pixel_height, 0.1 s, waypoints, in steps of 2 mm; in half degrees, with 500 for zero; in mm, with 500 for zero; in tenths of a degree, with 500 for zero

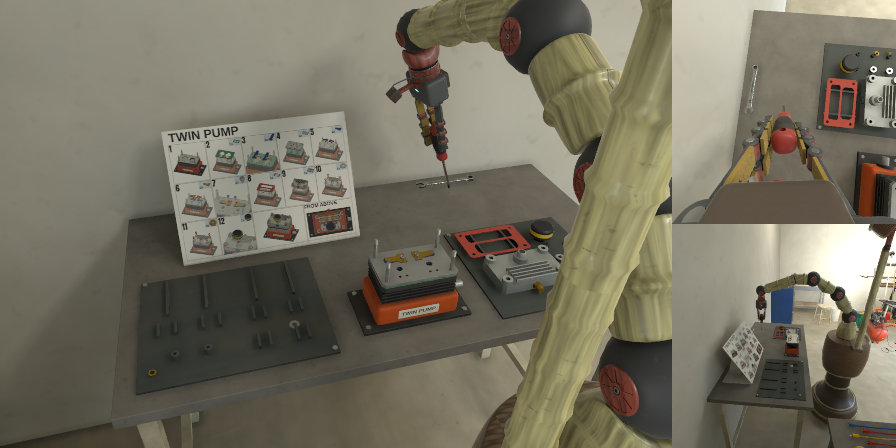R 242 566 1128, 28 95 15, 41 3 -91, 31. Base. Camera 1582, 0 59 81, 100 0 0

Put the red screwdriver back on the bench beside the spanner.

R438137503501502502491 B500500500
